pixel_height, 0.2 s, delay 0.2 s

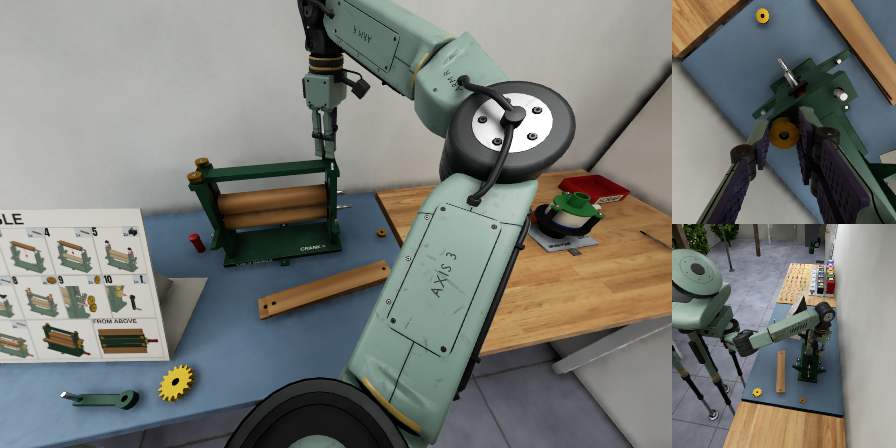R -18 239 519, 0 100 0, -42 0 -91, 25. Base. Camera 514, 0 68 73, 100 0 0

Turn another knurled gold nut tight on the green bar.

R327146274500500500511 B500500500
